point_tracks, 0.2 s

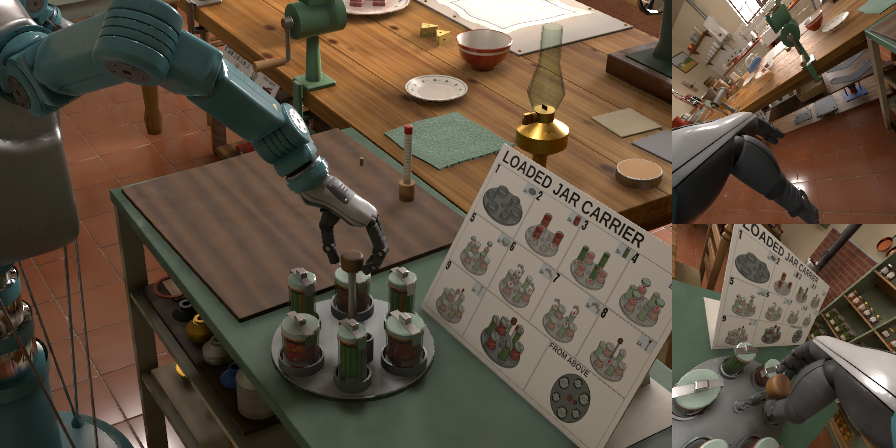R 23 52 1586, 1 86 51, 92 19 -34, 39, tips 14 20 124, 24 74 125, 6 74 125. L -538 -319 2268, 1 85 52, -55 44 -71, 96, tips 15 12 123, 21 -106 124, 4 -106 125. Base. Camera 1036, -1 -85 -52
0: (350.5, 187.5, 1.525)
1: (332.5, 254.2, 1.596)
2: (369.4, 262.3, 1.576)
3: (0.014, 0.020, 0.124)
4: (0.024, 0.074, 0.125)
5: (0.006, 0.074, 0.125)
10: (73.5, 18.5, 2.206)
11: (61.4, 81.9, 2.227)
12: (100.9, 63.4, 2.309)
13: (0.015, 0.012, 0.123)
14: (0.021, -0.106, 0.124)
15: (0.004, -0.106, 0.125)
base: (0.000, 0.000, 0.000)

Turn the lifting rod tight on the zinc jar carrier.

0: (351.5, 188.0, 1.524)
1: (334.4, 259.0, 1.585)
2: (368.5, 257.8, 1.587)
3: (0.015, 0.025, 0.124)
4: (0.024, 0.070, 0.125)
5: (0.006, 0.070, 0.125)
10: (73.6, 18.5, 2.206)
11: (61.5, 81.9, 2.227)
12: (100.9, 63.3, 2.309)
